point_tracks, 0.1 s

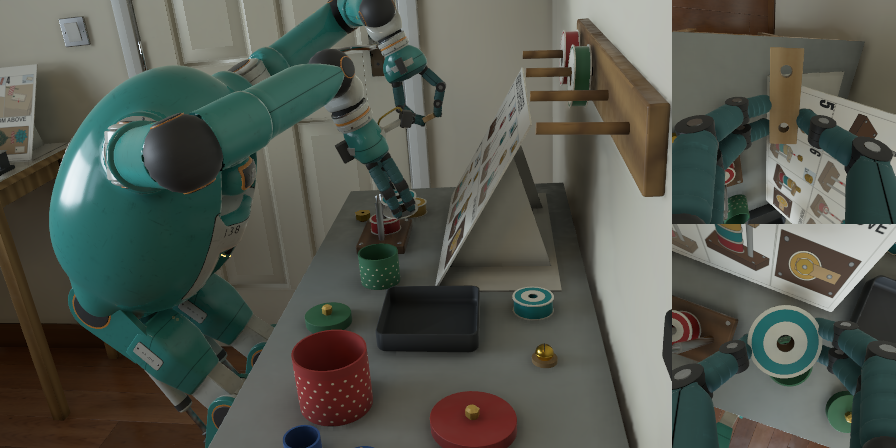R 99 -37 1100, 46 80 39, 19 34 -92, 39, tips 0 -28 145, 12 29 146, -12 27 146. L 193 -228 1412, 47 85 22, 85 -38 -36, 18, tips 0 18 145, 12 -17 145, -12 -17 146. Base. Camera 1287, -12 -92 -38
0: (363.4, 137.4, 1.053)
1: (391.4, 194.5, 1.127)
2: (401.2, 205.9, 1.073)
3: (0.000, -0.028, 0.145)
4: (0.012, 0.029, 0.146)
5: (-0.012, 0.027, 0.146)
10: (401.8, 61.3, 1.386)
11: (436.0, 109.4, 1.405)
12: (419.5, 117.5, 1.419)
13: (0.000, 0.018, 0.145)
14: (0.012, -0.017, 0.145)
15: (-0.012, -0.017, 0.146)
base: (0.000, 0.000, 0.000)

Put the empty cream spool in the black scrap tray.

0: (367.9, 146.8, 1.027)
1: (400.1, 207.5, 1.088)
2: (403.8, 217.2, 1.046)
3: (0.000, -0.020, 0.143)
4: (0.012, 0.020, 0.144)
5: (-0.012, 0.022, 0.145)
10: (401.9, 61.2, 1.386)
11: (433.0, 111.0, 1.408)
12: (422.9, 115.9, 1.416)
13: (0.000, -0.001, 0.136)
14: (0.012, -0.002, 0.139)
15: (-0.012, -0.003, 0.141)
